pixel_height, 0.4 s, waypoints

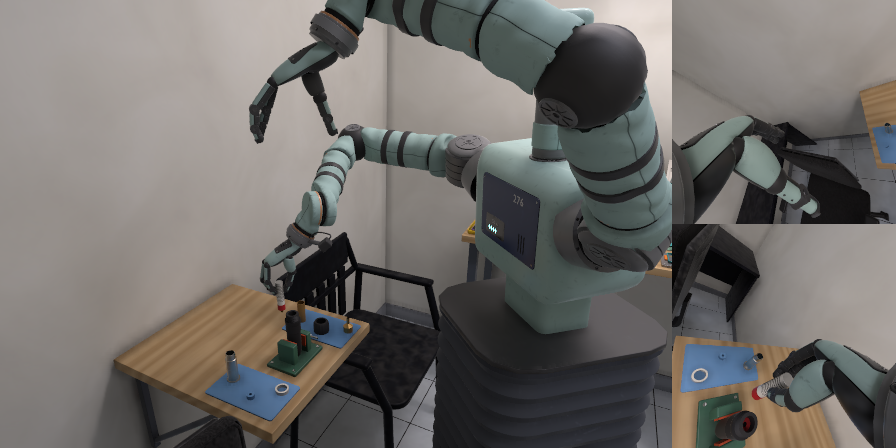R -142 509 914, -1 100 0, -98 -1 -20, 11, tips 13 27 104, 20 51 105, 5 51 105. L -57 109 628, 0 100 0, 98 0 20, 81, tips 13 10 103, 18 -89 104, 3 -90 105. Base. Camera 722, -1 36 93, 100 3 0

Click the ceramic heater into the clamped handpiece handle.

R289282208501500499489t501510497i499495498m500495498 L296130613500500500500 B500500500
